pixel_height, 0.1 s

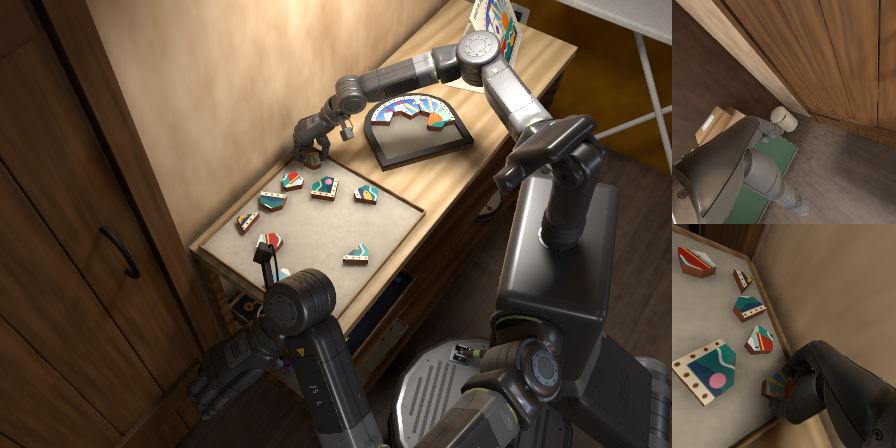R -83 1213 1059, 0 100 0, -100 0 -9, 24, tips 15 19 124, 15 73 125, 6 44 72, -10 40 64, -21 39 58. L -157 876 338, 0 100 0, 93 0 36, 96, tips 15 12 123, 21 -106 124, 4 -106 125, -13 -107 122, -28 -104 102. Base. Camera 1240, -1 82 57, 100 1 0

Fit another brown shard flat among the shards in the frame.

R310157027500500500485t501512498i501488497m500500498r500500496l501500496 L238377364 B500500500
